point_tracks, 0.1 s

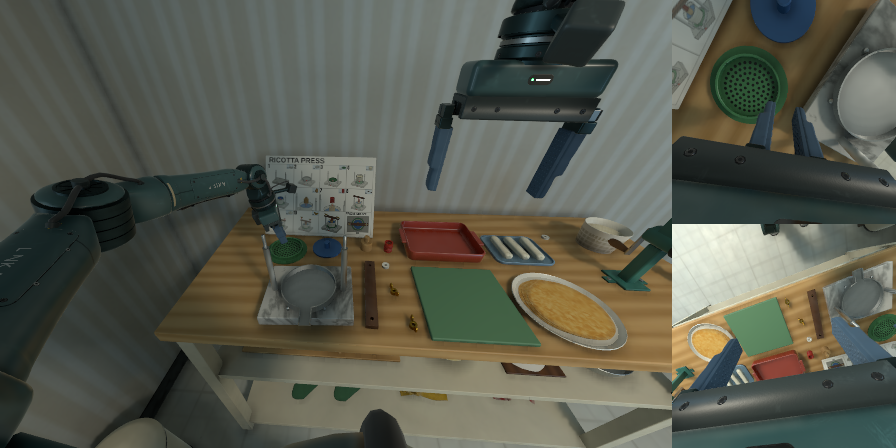R 182 -51 275, 0 82 57, -99 -9 14, 110. L -165 38 689, 23 75 62, 31 55 -78, 22. Base. Head 10 34. Camera 1394, 0 -83 -56
0: (532.1, 60.5, 0.207)
1: (542.4, 185.2, 0.266)
2: (428.0, 177.9, 0.284)
10: (264.9, 204.1, 0.614)
11: (282.4, 239.6, 0.672)
12: (280.7, 231.4, 0.705)
base: (0.000, 0.000, 0.000)
head: (0.167, 0.600)

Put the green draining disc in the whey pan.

0: (532.0, 60.3, 0.207)
1: (542.3, 185.0, 0.266)
2: (428.0, 177.7, 0.284)
10: (264.6, 212.9, 0.636)
11: (282.2, 246.0, 0.696)
12: (279.9, 237.9, 0.728)
